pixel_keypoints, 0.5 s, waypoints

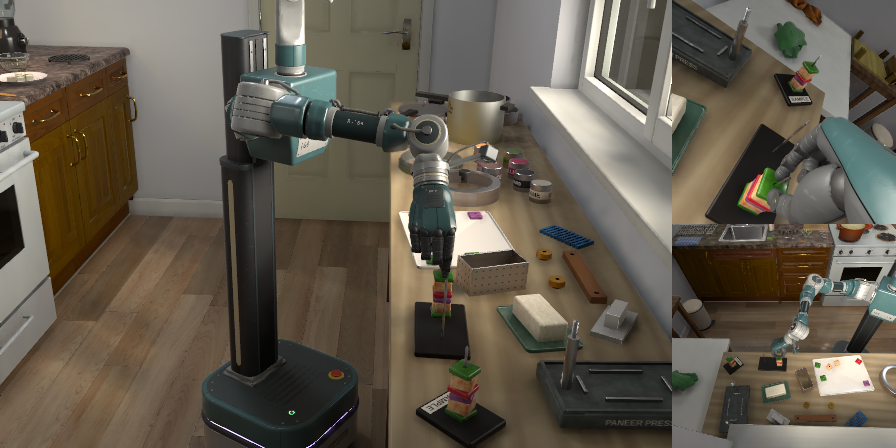R 184 72 1230, 9 92 38, -8 38 -92, 3, tips 15 34 124, 16 59 125, 6 44 72, -10 40 65, -21 39 58. Base. Camera 1500, 1 -92 -38

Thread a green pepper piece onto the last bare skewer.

R613410519614499528617516509t500483501i498519501m500500501r500500501l500500500 B500500500
